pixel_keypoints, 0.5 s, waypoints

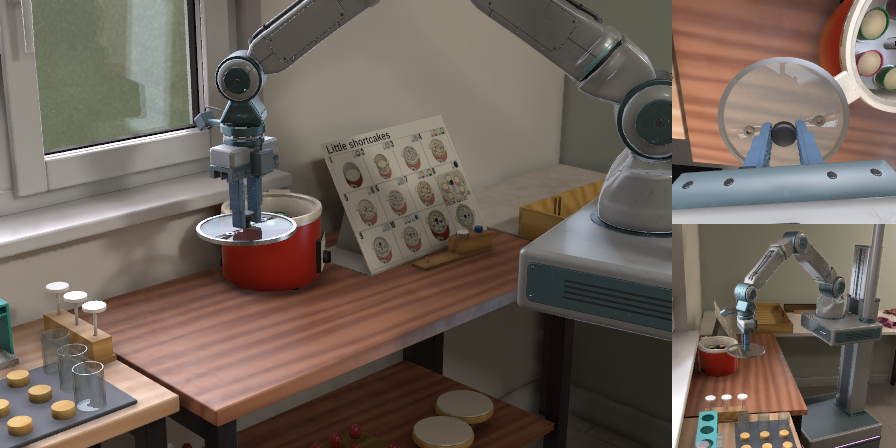R -141 -11 1640, 1 95 31, 58 -25 77, 27. Base. Camera 1343, -1 -95 -31

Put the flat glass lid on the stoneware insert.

R427332578427438582431433570 B500500500
